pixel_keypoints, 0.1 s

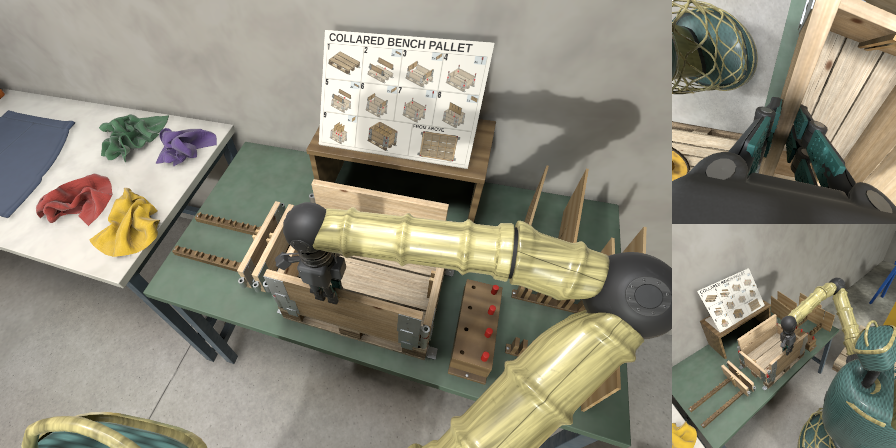R -17 144 887, 13 60 79, 33 -78 53, 18. Base. Camera 1062, -11 -60 -79

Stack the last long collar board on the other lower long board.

R481552498490601502493590491 B500500500
